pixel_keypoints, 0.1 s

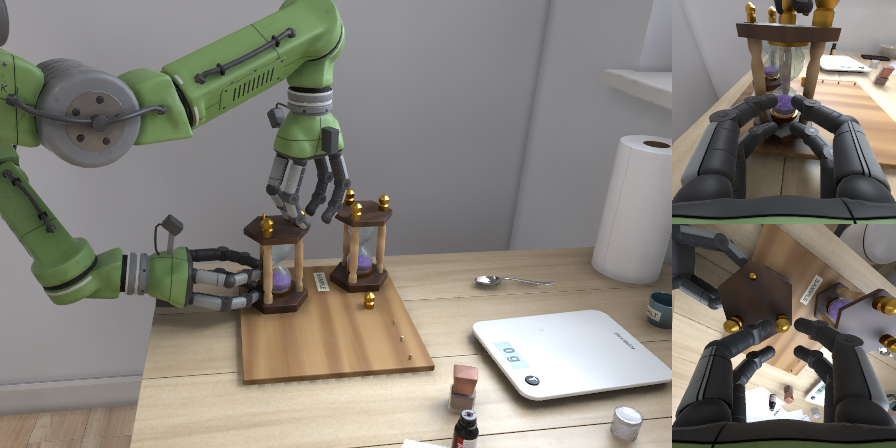R -40 -15 886, -3 91 41, 75 -24 61, 23, tips 18 -20 147, 18 19 147, -18 19 146, -18 -19 147. L -126 83 926, 94 8 32, 27 40 -88, 13, tips 18 15 146, 18 -15 146, -18 -15 146, -18 15 147. Base. Camera 506, 4 -91 -41

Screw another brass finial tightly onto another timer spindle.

R475362503465488504480479501t500506500i500495500m500496501r500505500 L333580506416597505413579509i500499501m500499501r500501500 B500500500
